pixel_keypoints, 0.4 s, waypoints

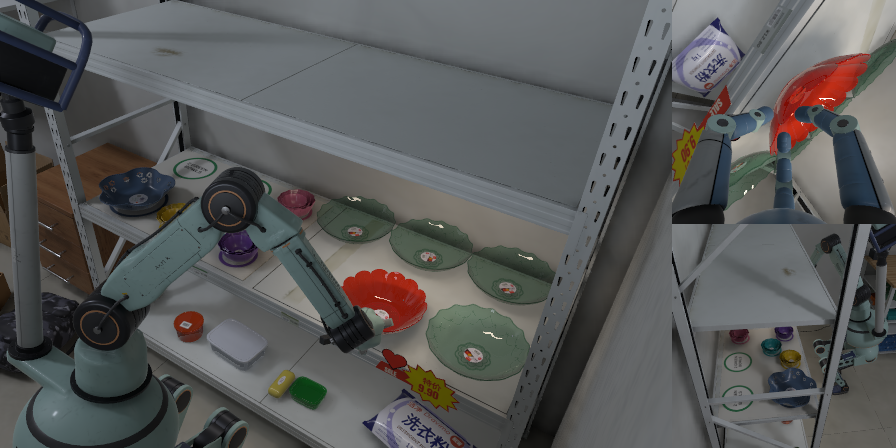R 85 254 1378, 21 17 96, 24 -96 12, 30, tips 0 -23 147, 20 11 147, -21 12 147. Base. Camera 1070, 4 -82 -58

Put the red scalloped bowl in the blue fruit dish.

R526657510533665510536647509t500511500i491495500m509495500 B500500500
